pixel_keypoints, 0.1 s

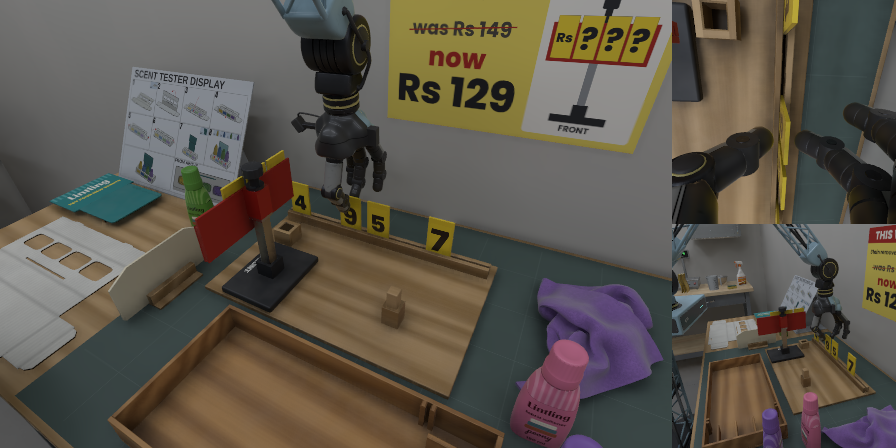R 26 -55 766, 9 77 63, 50 -58 64, 19, tips 0 -22 176, 30 63 178, 0 20 178, -30 62 178. Camera 1349, -5 -82 -57

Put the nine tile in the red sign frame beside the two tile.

R507372500509460508515452492t500511499i500501500m500489496r500500500
